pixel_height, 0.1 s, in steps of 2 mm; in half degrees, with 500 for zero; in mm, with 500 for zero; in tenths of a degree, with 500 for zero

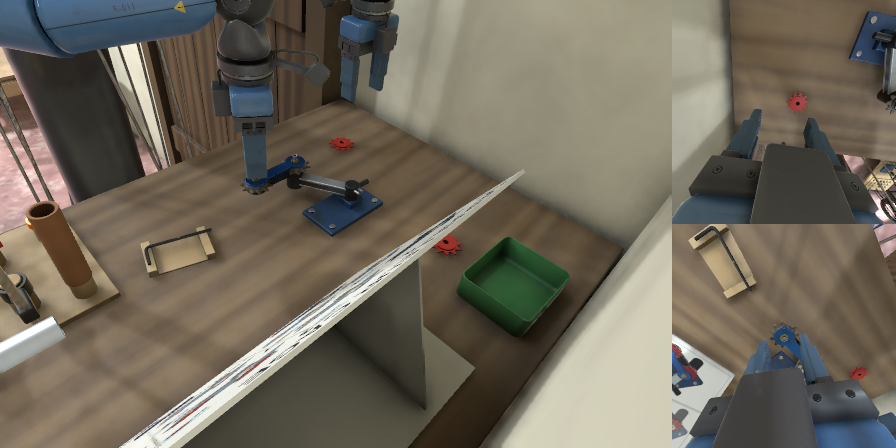R -95 355 513, 0 100 0, -23 0 97, 43. L 71 340 736, 0 100 0, -73 0 -69, 62. Base. Camera 1276, 4 68 73, 100 -6 0

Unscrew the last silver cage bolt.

R254167452500500500478 L362086468 B500500500
